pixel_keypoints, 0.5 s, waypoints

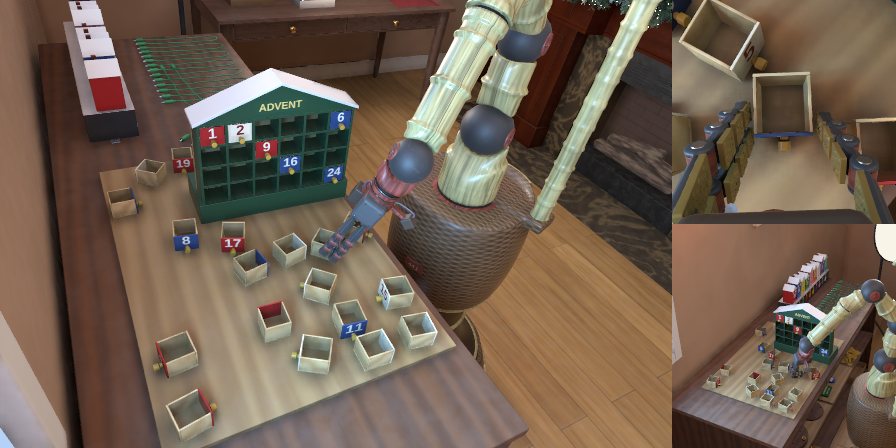R 2 39 1072, -49 55 67, 33 -60 73, 59. Camera 778, 11 -75 -65

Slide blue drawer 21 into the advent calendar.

R528479502495540506505512497
